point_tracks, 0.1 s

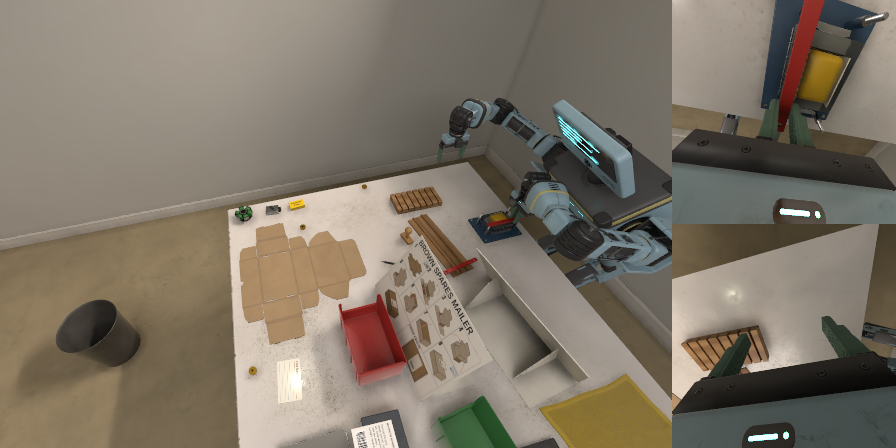R 540 -321 1515, 4 66 75, 97 -22 14, 100. L 753 -24 1346, 3 65 76, -25 -73 64, 15. Base. Camera 1107, -3 -66 -75
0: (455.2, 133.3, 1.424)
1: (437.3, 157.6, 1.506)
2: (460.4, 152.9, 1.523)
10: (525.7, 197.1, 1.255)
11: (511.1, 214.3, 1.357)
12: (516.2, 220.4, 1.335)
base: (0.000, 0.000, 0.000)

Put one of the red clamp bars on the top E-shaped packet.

0: (455.1, 133.3, 1.424)
1: (437.3, 157.6, 1.506)
2: (460.4, 152.9, 1.523)
10: (525.7, 197.2, 1.256)
11: (512.1, 215.8, 1.353)
12: (515.0, 219.2, 1.340)
